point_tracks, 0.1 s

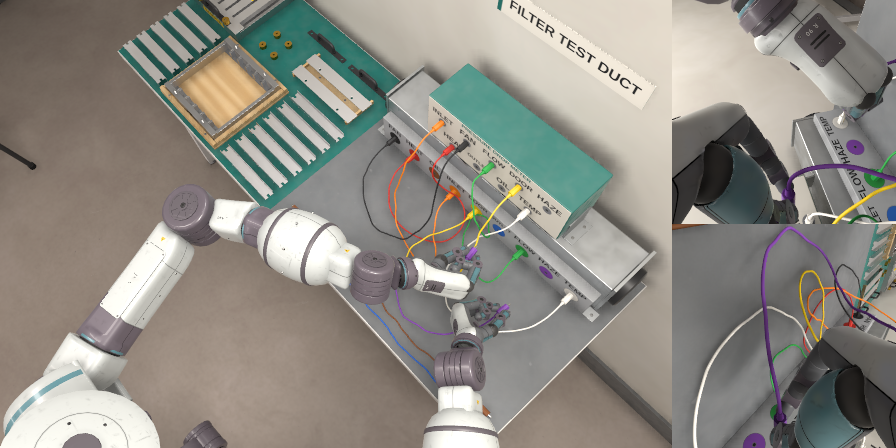R 375 203 1357, 86 -21 47, -50 -51 70, 0, tips 20 45 153, 24 73 155, 9 56 78. L 289 70 1274, 59 -49 65, -79 -51 33, 0, tips 20 -44 153, 26 -72 155, 9 -55 78. Base. Camera 1479, -12 -40 -91
0: (457.8, 325.8, 1.302)
1: (500.3, 313.4, 1.351)
2: (494.3, 308.0, 1.364)
3: (0.020, 0.045, 0.153)
4: (0.024, 0.073, 0.155)
5: (0.009, 0.056, 0.078)
10: (442.1, 286.4, 1.196)
11: (464.0, 252.9, 1.277)
12: (472.0, 257.8, 1.270)
13: (0.020, -0.044, 0.153)
14: (0.026, -0.072, 0.155)
15: (0.009, -0.055, 0.078)
base: (0.000, 0.000, 0.000)

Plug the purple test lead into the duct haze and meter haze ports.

0: (471.2, 317.2, 1.331)
1: (511.2, 304.1, 1.383)
2: (505.0, 299.2, 1.397)
3: (0.023, 0.065, 0.146)
4: (0.027, 0.053, 0.148)
5: (0.009, 0.056, 0.079)
10: (463.3, 276.9, 1.185)
11: (489.2, 247.1, 1.262)
12: (496.8, 252.9, 1.255)
13: (0.025, -0.065, 0.146)
14: (0.027, -0.052, 0.148)
